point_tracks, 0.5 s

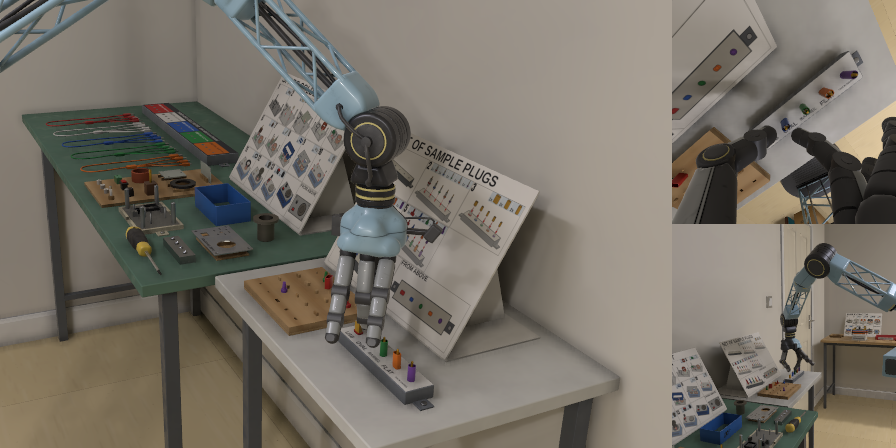R 54 137 1337, -3 96 29, -25 27 -93, 19, tips 0 -22 176, 30 123 158, 0 20 178, -30 119 162. Camera 676, 3 -93 -36
0: (372.5, 237.5, 1.302)
1: (372.2, 306.4, 1.355)
2: (366.8, 315.6, 1.319)
3: (0.000, -0.022, 0.176)
4: (0.030, 0.123, 0.158)
5: (0.000, 0.020, 0.178)
6: (-0.030, 0.119, 0.162)

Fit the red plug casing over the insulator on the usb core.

0: (355.1, 205.1, 1.385)
1: (357.7, 272.2, 1.434)
2: (341.8, 277.2, 1.407)
4: (0.030, 0.124, 0.157)
6: (-0.030, 0.124, 0.157)
